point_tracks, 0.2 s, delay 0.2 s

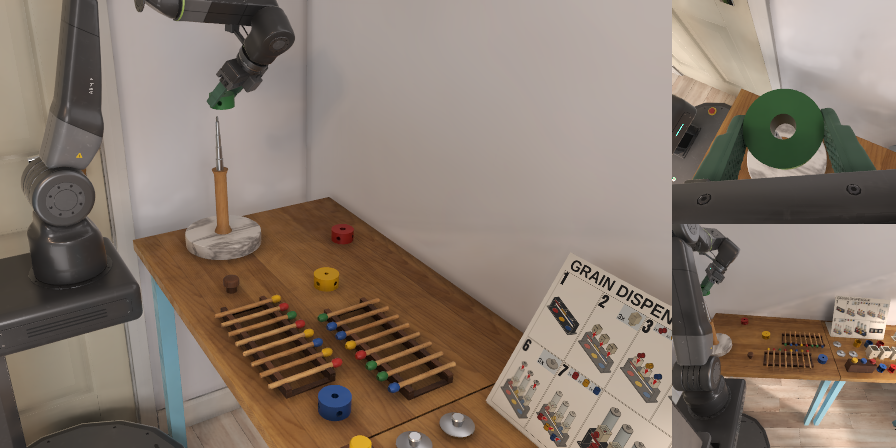R -264 -293 1550, -59 50 63, 51 -37 78, 57. Camera 800, 2 -90 -44
0: (247.6, 62.9, 1.474)
1: (210.1, 100.4, 1.520)
2: (231.6, 92.9, 1.580)

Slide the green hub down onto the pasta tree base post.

0: (243.2, 68.6, 1.474)
1: (207.2, 105.7, 1.522)
2: (225.2, 99.1, 1.574)
